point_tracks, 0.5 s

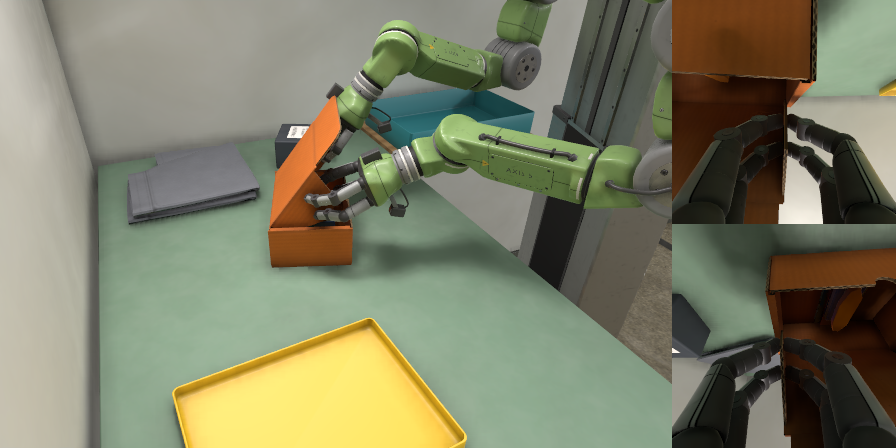R -38 -148 991, -59 69 41, 3 53 -85, 0, tips 18 -8 144, 18 5 144, -18 6 144, -18 -7 145. L -35 -34 825, -91 38 16, 9 55 -83, 0, tips 18 7 144, 18 -6 143, -18 -6 144, -18 7 144. Base. Camera 540, 0 -84 -54
0: (352.1, 104.1, 0.942)
1: (316.3, 148.7, 1.000)
2: (316.3, 152.6, 0.983)
3: (0.018, -0.008, 0.144)
4: (0.018, 0.005, 0.144)
5: (-0.018, 0.006, 0.144)
6: (-0.018, -0.007, 0.145)
10: (380.1, 175.0, 0.806)
11: (314.8, 205.8, 0.816)
12: (314.2, 199.7, 0.833)
13: (0.018, 0.007, 0.144)
14: (0.018, -0.006, 0.143)
15: (-0.018, -0.006, 0.144)
16: (-0.018, 0.007, 0.144)
base: (0.000, 0.000, 0.000)

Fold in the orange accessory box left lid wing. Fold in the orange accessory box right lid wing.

0: (357.3, 104.6, 0.943)
1: (319.2, 147.9, 0.998)
2: (319.2, 151.7, 0.981)
3: (0.018, -0.009, 0.144)
4: (0.018, 0.007, 0.143)
5: (-0.018, 0.007, 0.144)
6: (-0.018, -0.008, 0.145)
10: (381.9, 179.8, 0.811)
11: (315.8, 207.7, 0.819)
12: (315.2, 201.6, 0.836)
13: (0.018, -0.008, 0.136)
14: (0.018, 0.014, 0.132)
15: (-0.018, 0.018, 0.130)
16: (-0.018, -0.017, 0.130)
